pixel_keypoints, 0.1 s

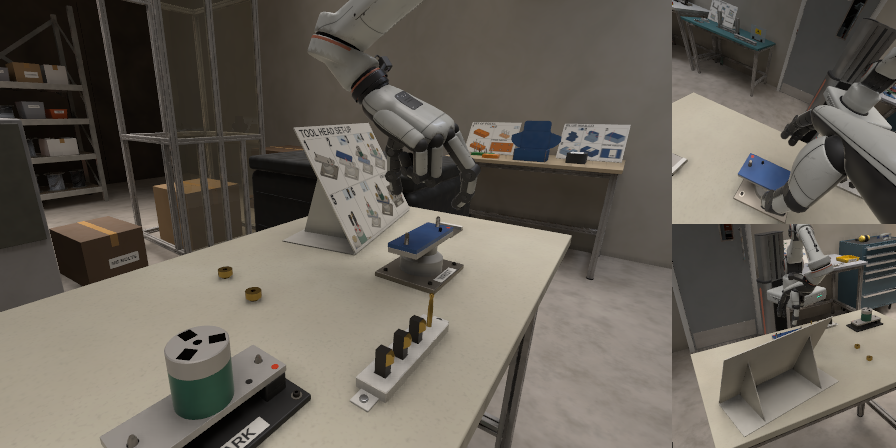R 164 -61 647, 17 85 50, 78 20 -59, 104, tips 21 5 177, 34 133 178, 9 129 178, -14 57 94, -30 56 85. Base. Camera 296, 0 -95 -30

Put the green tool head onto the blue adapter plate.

R586352501564443492616455511t500510500i500488500m500488500r500500500l500500500 B500500500
